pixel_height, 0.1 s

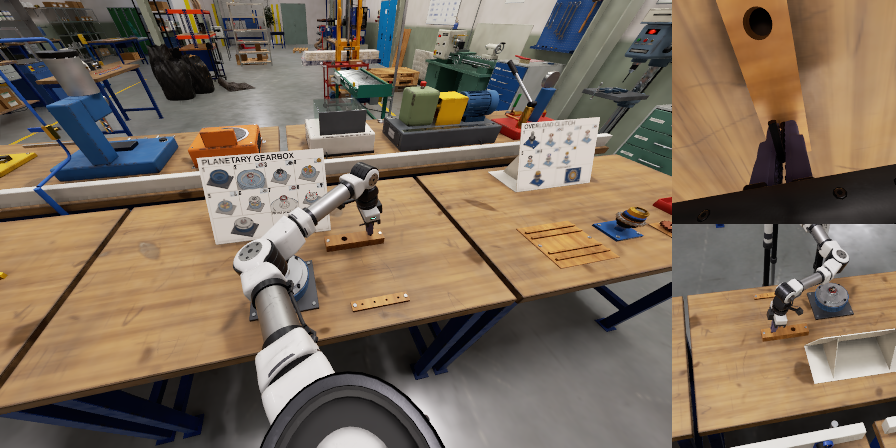R 118 551 565, 17 99 3, -21 1 98, 5. Base. Camera 607, 0 68 73, 100 0 0

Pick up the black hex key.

R369229056500500500495 B500500500
